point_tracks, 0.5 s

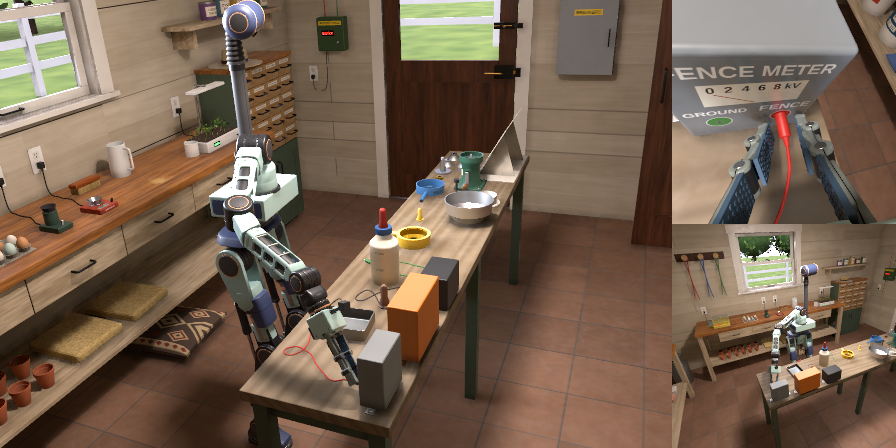R 46 393 1634, 46 86 -21, -41 0 -91, 28. Base. Camera 1078, -7 -91 -40
0: (331.3, 332.6, 1.660)
1: (356.0, 372.1, 1.656)
2: (348.9, 376.0, 1.612)
base: (0.000, 0.000, 0.000)

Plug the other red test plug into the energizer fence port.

0: (327.5, 308.8, 1.693)
1: (350.1, 347.8, 1.696)
2: (344.5, 351.1, 1.651)
